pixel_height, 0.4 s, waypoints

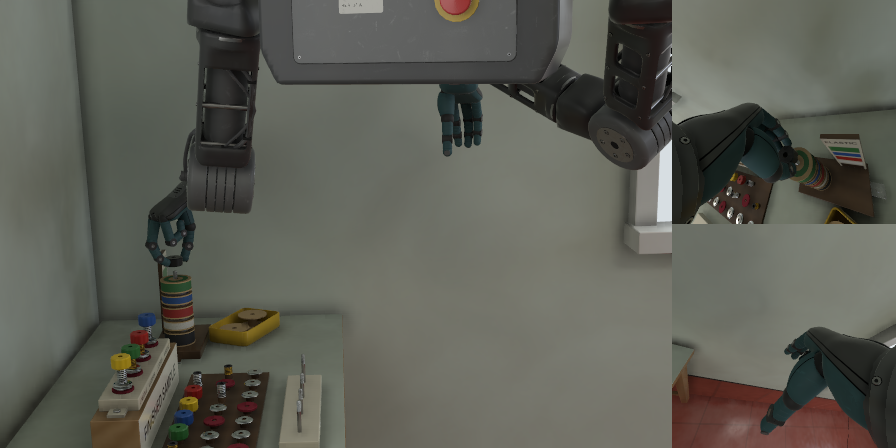R 200 224 1631, 0 100 0, 33 0 94, 96, tips 15 -12 123, 21 106 124, 4 106 125, -13 107 122. L -304 413 1644, 1 100 -1, 80 0 59, 25, tips 15 -26 124, 24 -65 125, 6 -66 125, -10 -42 56. Base. Camera 591, -1 21 98, 100 3 0

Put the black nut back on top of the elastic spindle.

R454144367 L173256176500500500485t501488497i499505499m500506498r500500500 B500500500
